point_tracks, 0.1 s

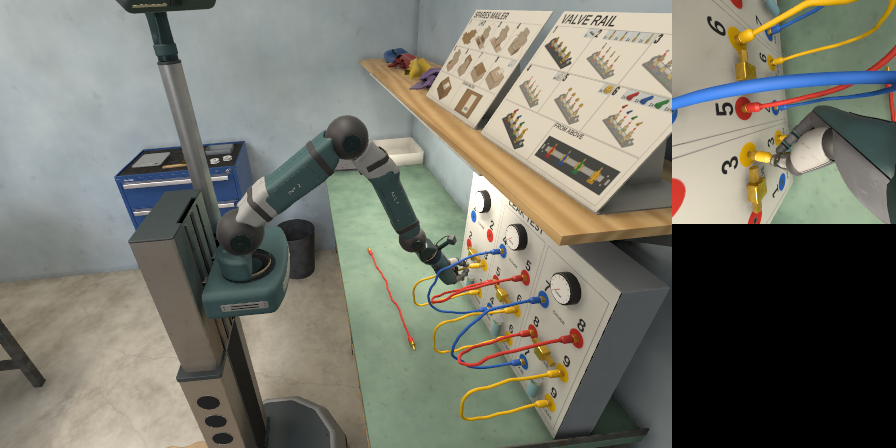R 400 135 1127, 81 -9 57, 9 100 4, 0, tips 16 40 124, 16 57 125, 7 45 62. Base. Camera 909, -6 -85 -52
0: (439.1, 273.3, 1.058)
1: (464.0, 263.4, 1.126)
2: (464.5, 269.8, 1.127)
3: (0.016, 0.040, 0.124)
4: (0.016, 0.057, 0.125)
5: (0.007, 0.045, 0.062)
base: (0.000, 0.000, 0.000)

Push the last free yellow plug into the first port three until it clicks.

0: (443.5, 272.8, 1.058)
1: (468.3, 262.8, 1.126)
2: (468.7, 269.2, 1.127)
3: (0.018, 0.067, 0.112)
4: (0.021, 0.031, 0.113)
5: (0.007, 0.045, 0.063)
